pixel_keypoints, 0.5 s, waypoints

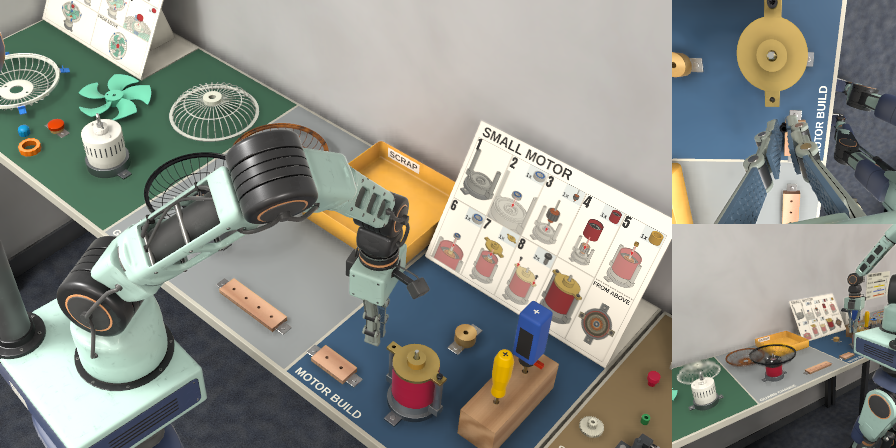R 67 182 1644, 0 72 69, -44 62 -65, 9. Base. Camera 1418, -1 -72 -70

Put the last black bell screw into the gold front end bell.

R560584489560651487555663491 B500500500
